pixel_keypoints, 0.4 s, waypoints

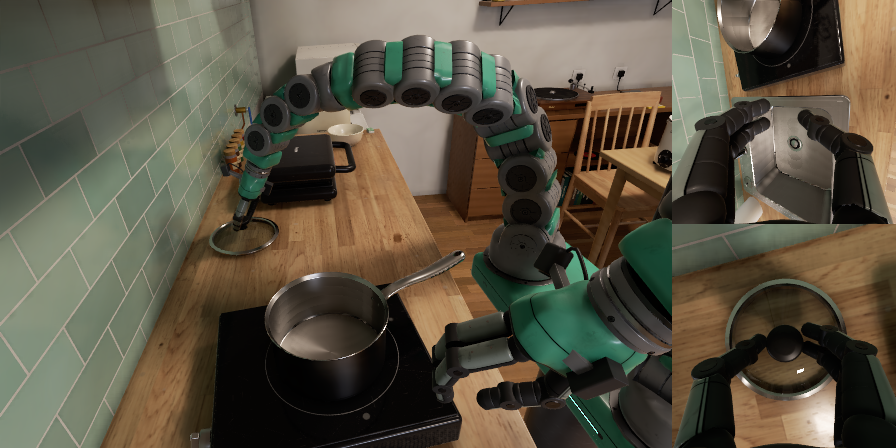R -242 -11 1015, -37 76 53, 13 -52 84, 37, tips 0 -28 145, 12 27 147, -12 27 147. L 122 149 361, -46 60 65, 87 44 21, 30, tips 0 24 145, 12 -23 146, -12 -23 146. Camera 1470, -5 -85 -52

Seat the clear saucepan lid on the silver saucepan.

R417435500402498508408487493t500507498i500493499m500493499 L746658500652755499612728501t500499500i500500500m500500500
